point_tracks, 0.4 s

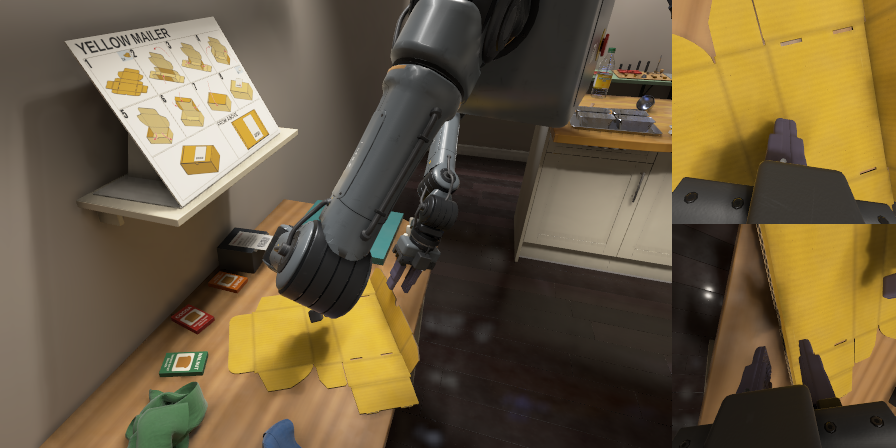R 154 148 1051, -37 84 41, -91 -24 -34, 31. L -18 202 1012, 16 65 74, 97 4 -25, 0. Base. Camera 1569, 0 -86 -51
0: (419.9, 243.6, 1.002)
1: (406.8, 285.5, 1.060)
2: (388.8, 281.5, 1.042)
10: (317.6, 280.8, 0.923)
11: (331.6, 309.0, 1.010)
12: (323.4, 308.2, 1.015)
base: (0.000, 0.000, 0.000)

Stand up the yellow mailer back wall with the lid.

10: (284.9, 273.1, 0.923)
11: (293.4, 304.4, 1.009)
12: (285.0, 303.6, 1.010)
